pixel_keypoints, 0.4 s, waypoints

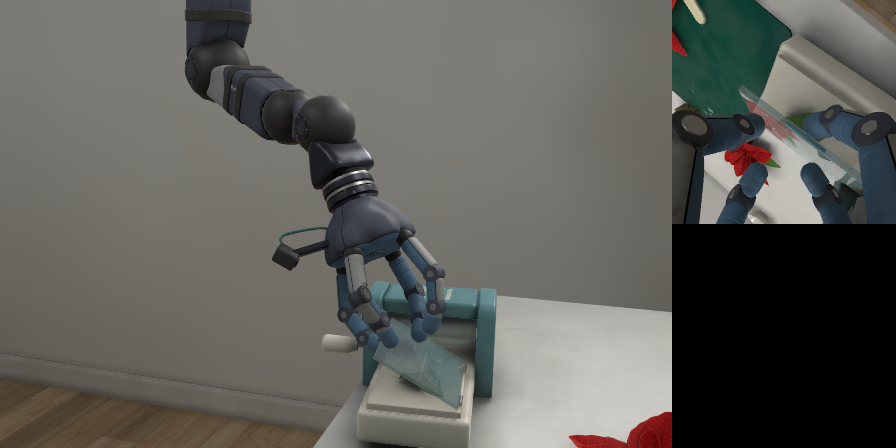R 72 114 724, 34 90 -27, 56 4 83, 45, tips 0 -31 146, 30 0 146, 0 31 147, -30 0 146. Base. Camera 361, 0 -98 -20

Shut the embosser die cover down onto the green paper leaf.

R510547516528704515568689495t500501500m500501500r500500500 B500500500
